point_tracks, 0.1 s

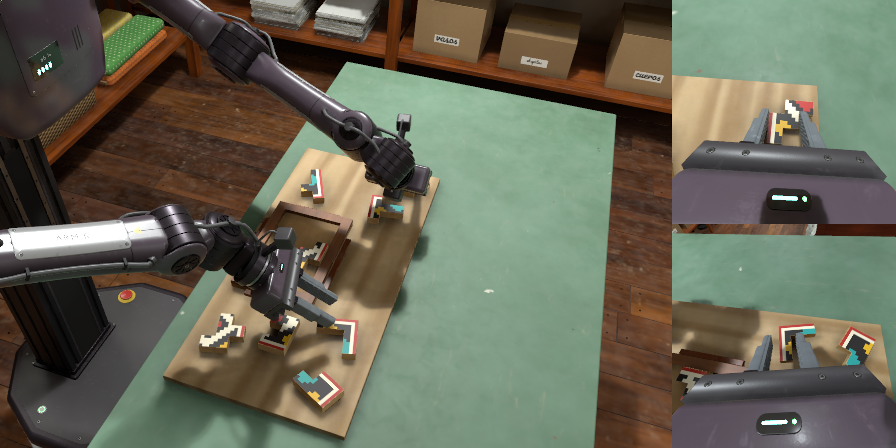R -14 131 989, 76 51 40, -9 70 -71, 33. L 135 -79 1249, 22 10 97, 94 25 -24, 43. Base. Camera 1668, 2 -72 -70
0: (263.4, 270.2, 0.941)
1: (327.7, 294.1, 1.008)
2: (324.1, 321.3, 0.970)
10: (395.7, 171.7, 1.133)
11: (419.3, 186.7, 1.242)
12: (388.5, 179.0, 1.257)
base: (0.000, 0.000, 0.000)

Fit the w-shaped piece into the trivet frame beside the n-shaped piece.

0: (263.4, 270.3, 0.941)
1: (327.7, 294.2, 1.008)
2: (324.1, 321.3, 0.970)
10: (395.9, 161.8, 1.117)
11: (418.9, 177.7, 1.225)
12: (390.8, 170.4, 1.240)
